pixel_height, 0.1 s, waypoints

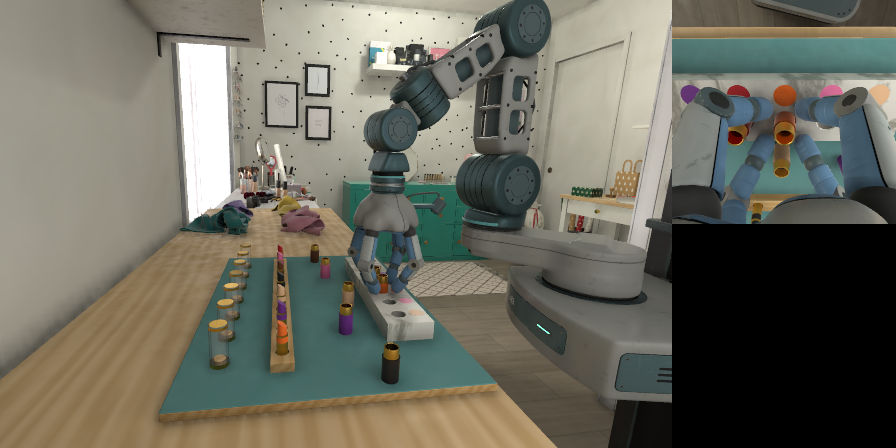R 89 221 604, 0 100 0, -59 1 -81, 37, tips 0 -28 157, 28 0 157, 0 28 157, -28 0 157. Base. Camera 282, 0 20 98, 100 -2 0

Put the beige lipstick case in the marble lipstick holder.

R379263091500500500501t500500500i501500500m500501500r499500500 B500500500
